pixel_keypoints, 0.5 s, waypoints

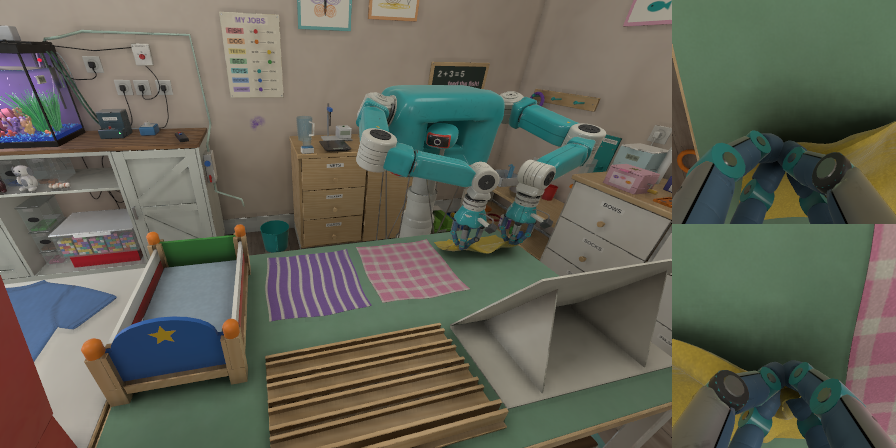R 381 61 917, -3 87 50, -84 -29 46, 3, tips 0 -6 124, 6 0 127, 0 10 124, -9 0 125. L 547 49 948, -2 87 50, -54 41 -73, 0, tips 0 4 125, 10 0 125, 0 -8 126, -12 0 125. Base. Camera 546, 3 -87 -50

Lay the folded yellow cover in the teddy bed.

R652396426644460431639457431t500525481i463500469m500465472r535500471 L713396409698458417702456413t500474480i465500471m500537470r535500472
